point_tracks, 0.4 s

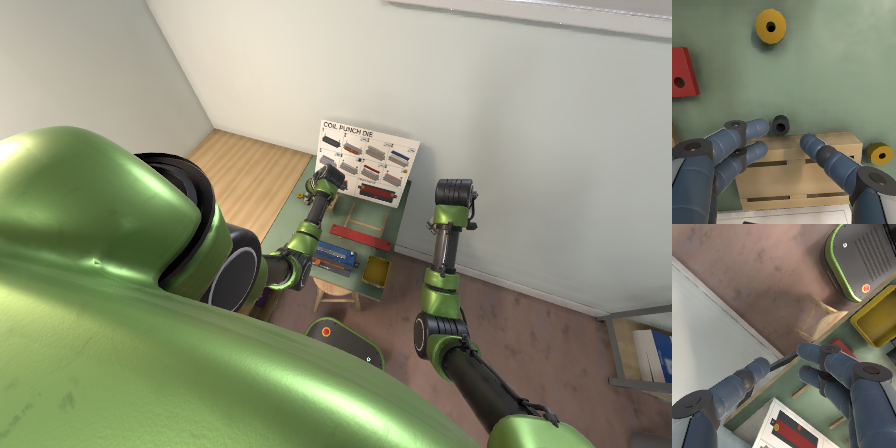R 351 6 762, 0 50 87, -86 44 -25, 24, tips 0 -21 145, 12 20 147, -12 20 147. L -79 -81 990, -1 50 87, -86 -44 25, 28, tips 0 23 145, 12 -22 146, -12 -22 147. Base. Head 30 60. Camera 872, 0 -50 -87
0: (454.4, 204.7, 0.658)
1: (443.0, 222.0, 0.768)
2: (433.2, 227.6, 0.757)
3: (0.000, -0.021, 0.145)
4: (0.012, 0.020, 0.147)
5: (-0.012, 0.020, 0.147)
10: (315.1, 187.2, 0.886)
11: (312.5, 202.3, 0.996)
12: (321.6, 206.8, 0.984)
13: (0.000, 0.023, 0.145)
14: (0.012, -0.022, 0.146)
15: (-0.012, -0.022, 0.147)
base: (0.000, 0.000, 0.000)
head: (0.524, 1.048)

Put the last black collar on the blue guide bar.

0: (454.4, 204.7, 0.658)
1: (443.0, 221.9, 0.768)
2: (433.2, 227.7, 0.757)
3: (0.000, -0.022, 0.145)
4: (0.012, 0.021, 0.147)
10: (315.5, 190.6, 0.901)
11: (312.9, 205.1, 1.011)
12: (321.9, 209.5, 1.000)
15: (-0.012, -0.021, 0.147)
